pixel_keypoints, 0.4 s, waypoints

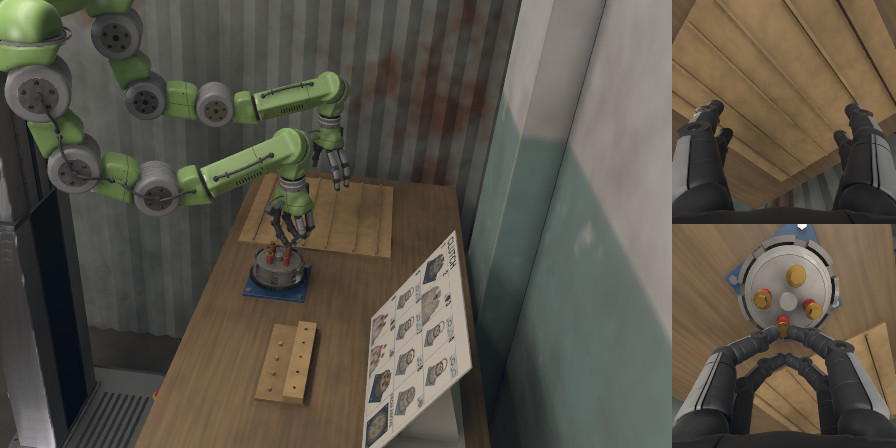R -103 35 1631, -2 82 58, -80 -36 48, 6, tips 18 -11 146, 18 11 146, -18 6 146, -18 -5 146. L -31 -141 1897, -8 86 51, -64 -44 63, 126, tips 18 76 146, 18 -76 146, -18 -71 147, -18 72 147. Base. Camera 975, 8 -86 -51

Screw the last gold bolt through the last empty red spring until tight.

R457460498459529492460522494t500507497i500487495m500488494r500513494 L491366499473410500505440500t500500500i500499499m500500500r500500500 B500500500
